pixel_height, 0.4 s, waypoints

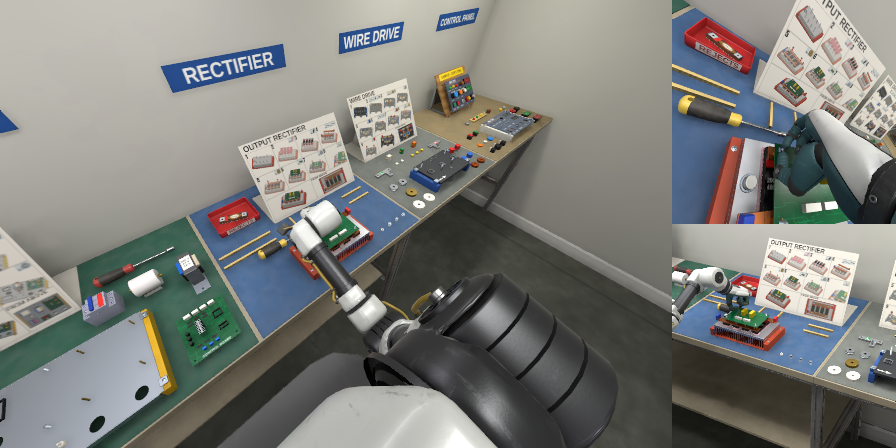R -86 618 516, -3 100 7, -34 -8 94, 1, tips 18 35 106, 18 57 108, 7 44 64, -10 41 57, -22 41 52. Base. Head -40 48. Camera 699, 0 74 67, 100 0 0

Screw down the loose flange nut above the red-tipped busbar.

R310233080501588498499t501512494i502489493m500500500r500501499l500500499 B500500500
